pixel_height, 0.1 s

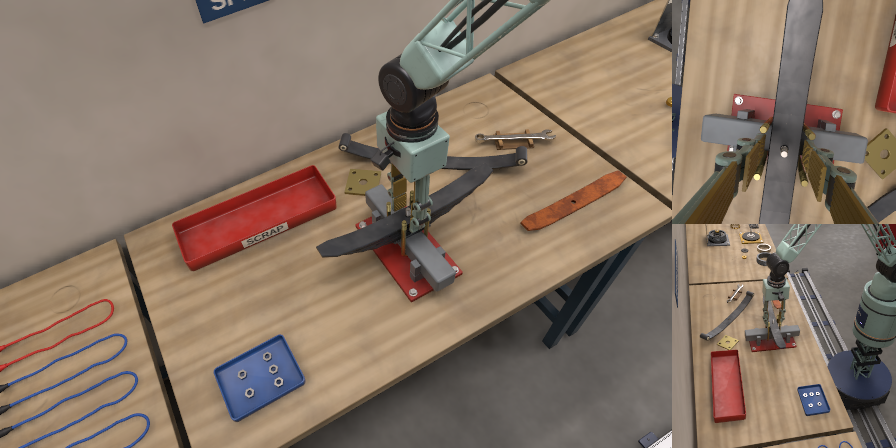R 82 811 647, 0 100 0, -48 0 88, 58. Base. Camera 960, -7 79 61, 100 9 0

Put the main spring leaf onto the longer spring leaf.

R407202176 B500500500
